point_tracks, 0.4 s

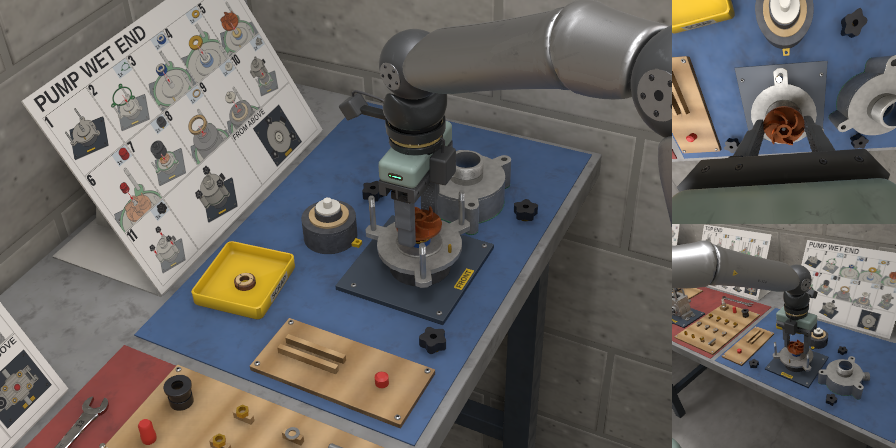R 103 -4 1222, 8 78 63, 48 -58 66, 57. Camera 1714, -8 -78 -62
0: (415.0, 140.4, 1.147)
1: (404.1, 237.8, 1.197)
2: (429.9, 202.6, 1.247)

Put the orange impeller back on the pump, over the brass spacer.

0: (415.7, 149.9, 1.155)
1: (406.5, 243.9, 1.208)
2: (428.7, 213.2, 1.252)
